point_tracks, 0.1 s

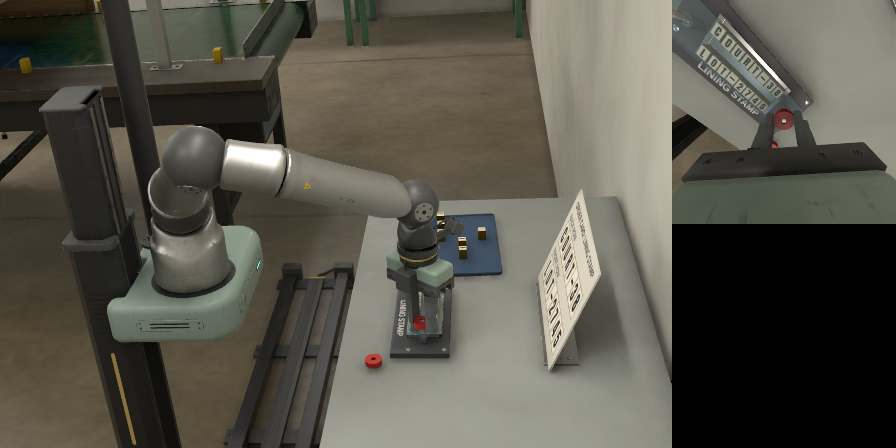R 149 164 1641, 9 88 46, 70 27 -66, 27. Base. Camera 977, -9 -88 -46
0: (417.9, 257.7, 1.586)
1: (411.4, 313.5, 1.657)
2: (432.2, 322.7, 1.626)
base: (0.000, 0.000, 0.000)

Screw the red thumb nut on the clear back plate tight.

0: (417.9, 257.7, 1.586)
1: (419.3, 315.2, 1.650)
2: (424.0, 320.9, 1.633)
